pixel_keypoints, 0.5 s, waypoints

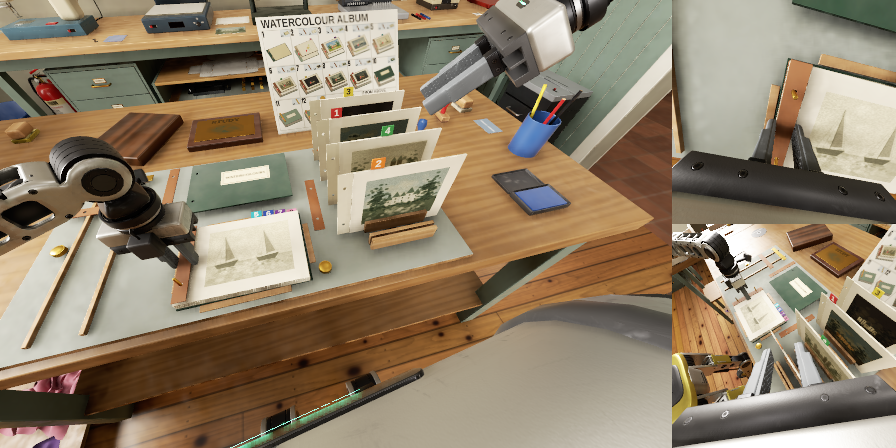R 129 -170 317, -70 36 61, 13 -78 61, 30. L -283 65 444, 0 62 79, 97 -18 15, 23. Base. Head -20 52. Camera 434, 0 -62 -79

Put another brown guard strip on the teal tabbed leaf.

R707186501 L303482479362542486327551481 B500500500
